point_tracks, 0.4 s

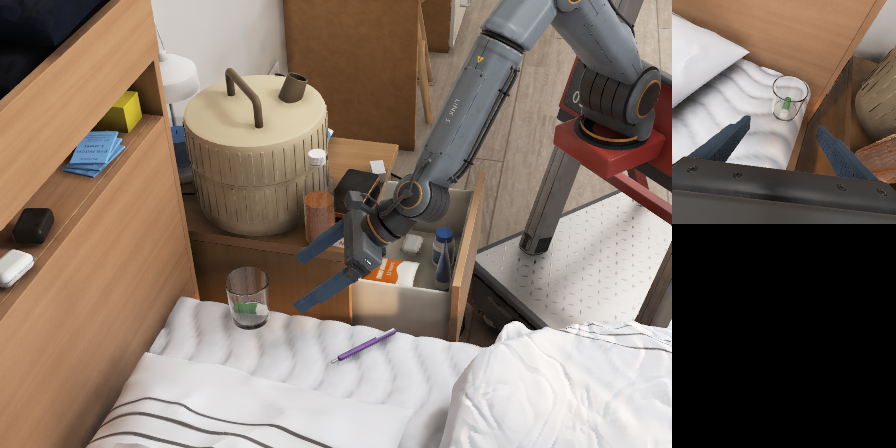R -58 101 1580, -74 52 43, -1 -64 77, 116. Camera 1638, -3 -79 -62
0: (352.3, 244.7, 1.528)
1: (301.8, 305.8, 1.528)
2: (303.5, 253.7, 1.632)

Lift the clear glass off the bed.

0: (338.9, 251.2, 1.548)
1: (286.8, 309.9, 1.541)
2: (289.6, 259.8, 1.648)
